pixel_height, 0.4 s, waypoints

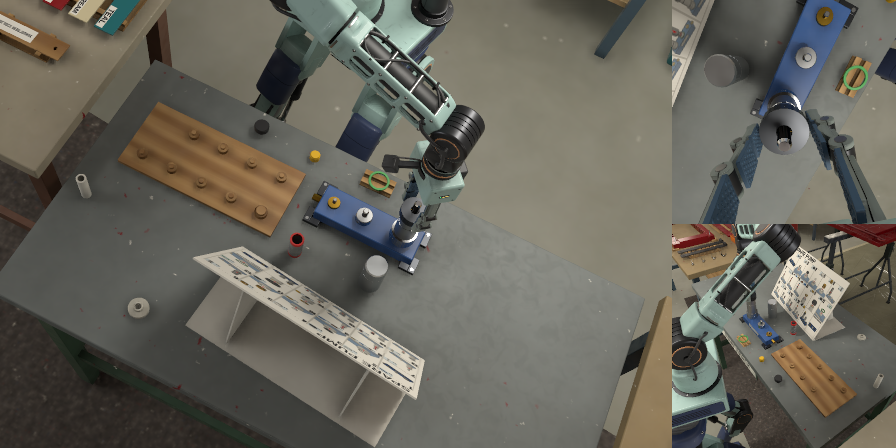R 314 1324 627, -1 100 0, -24 -1 97, 53. Base. Camera 1495, 11 91 40, 99 -12 0

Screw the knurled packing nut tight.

R415208169498604500491 B500500500
